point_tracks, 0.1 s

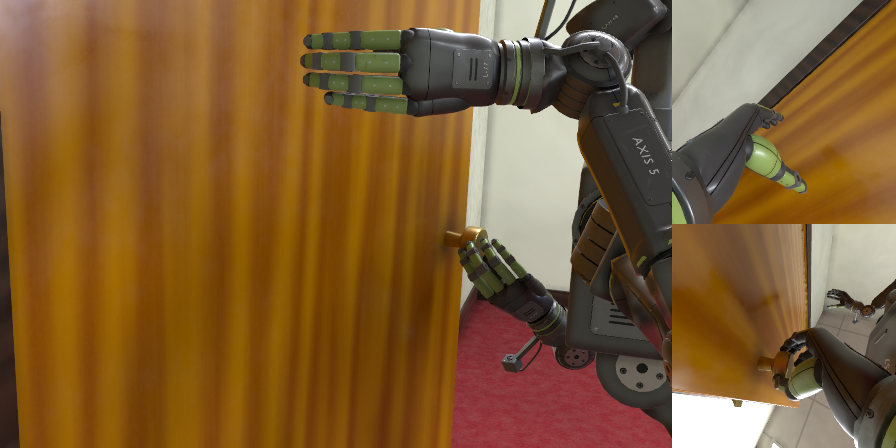R 227 46 1469, -50 -82 28, -49 0 -87, 41, tips 16 32 123, 23 86 125, 4 90 126, -13 73 121, -28 77 109. L 15 -164 872, -83 -12 55, 56 -12 82, 96, tips 15 12 123, 21 -106 124, 4 -106 125, -13 -107 122, -28 -104 102. Camera 1357, 3 -97 -24
0: (518.7, 315.2, 1.435)
1: (483.5, 251.2, 1.495)
2: (469.7, 252.4, 1.442)
3: (0.016, 0.032, 0.123)
4: (0.023, 0.086, 0.125)
5: (0.004, 0.090, 0.126)
6: (-0.013, 0.073, 0.121)
7: (-0.028, 0.077, 0.109)
10: (465.2, 52.8, 0.806)
11: (382.3, 52.4, 0.919)
12: (315.6, 47.8, 0.824)
13: (0.015, 0.012, 0.123)
14: (0.021, -0.106, 0.124)
15: (0.004, -0.106, 0.125)
16: (-0.013, -0.107, 0.122)
17: (-0.028, -0.104, 0.102)

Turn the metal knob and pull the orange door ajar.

0: (524.3, 315.9, 1.420)
1: (491.6, 251.7, 1.481)
2: (481.0, 249.7, 1.444)
3: (0.020, 0.064, 0.107)
4: (0.020, 0.056, 0.121)
5: (0.004, 0.067, 0.122)
10: (466.0, 51.7, 0.807)
11: (383.0, 51.6, 0.920)
12: (316.5, 46.7, 0.825)
